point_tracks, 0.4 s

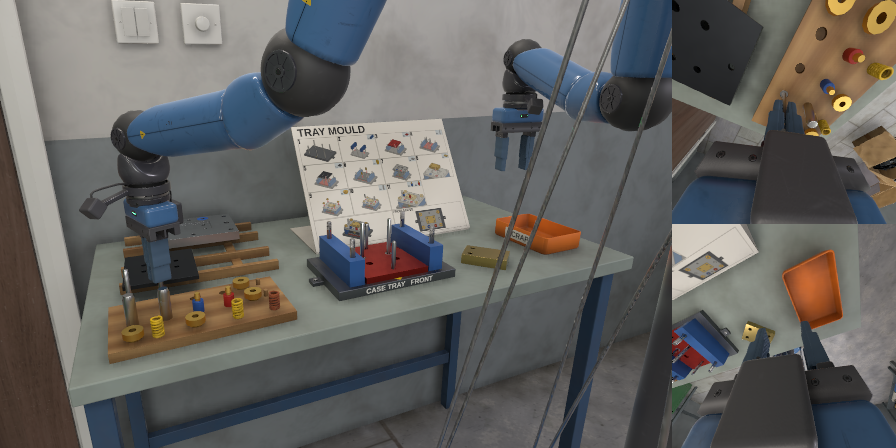R 394 -133 1025, 1 95 31, 98 -7 17, 47. L -291 80 756, 1 95 32, 69 22 -69, 7. Base. Camera 384, -1 -95 -31
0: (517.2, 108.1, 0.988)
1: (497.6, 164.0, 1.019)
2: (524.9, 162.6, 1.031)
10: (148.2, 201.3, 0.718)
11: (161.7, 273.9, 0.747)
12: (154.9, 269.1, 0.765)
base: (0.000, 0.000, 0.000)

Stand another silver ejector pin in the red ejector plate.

10: (154.1, 172.2, 0.709)
11: (166.7, 246.2, 0.740)
12: (161.1, 243.2, 0.753)
